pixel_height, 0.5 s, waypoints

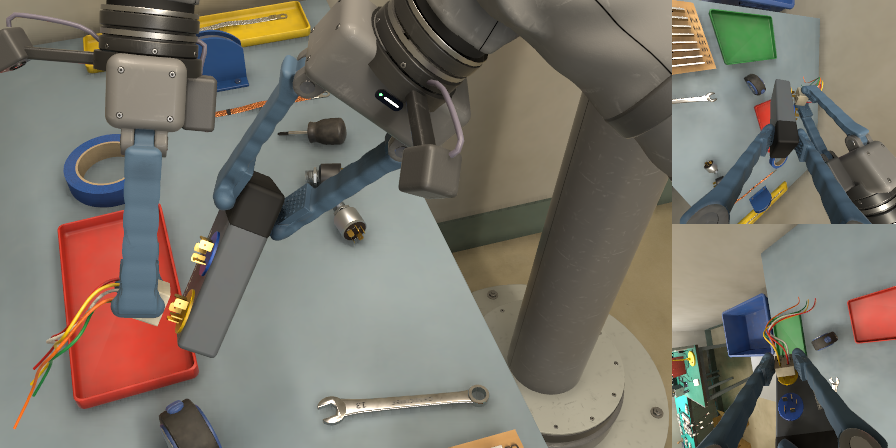R -148 423 322, -11 82 -57, -23 53 81, 27. L -62 385 369, -64 77 1, -77 -64 7, 30. Camera 685, -1 74 67, 100 2 0

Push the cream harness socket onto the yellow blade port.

R149290257500500500486 L259198301500500500485
